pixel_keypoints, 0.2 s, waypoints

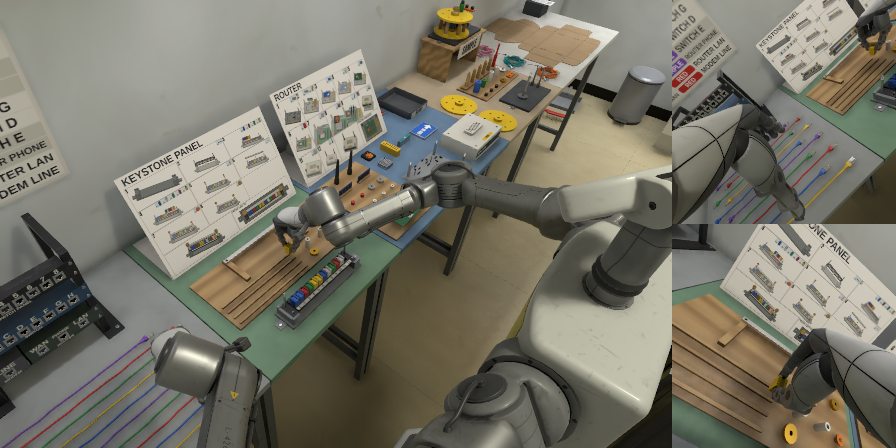R -129 57 1238, -5 70 71, -77 -48 42, 6, tips 16 34 134, 17 65 135, 7 48 69, -11 46 61. L -271 272 848, -4 71 71, 62 57 -54, 104, tips 9 10 133, 25 -112 135, 6 -113 135, -11 -113 131. Base. Camera 995, 5 -71 -71

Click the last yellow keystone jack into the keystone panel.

R484472483485523485480518483t503532487i506468485m500500499r500500500 L342665500370754501340680500t500500500i500500500m500500500 B500500500
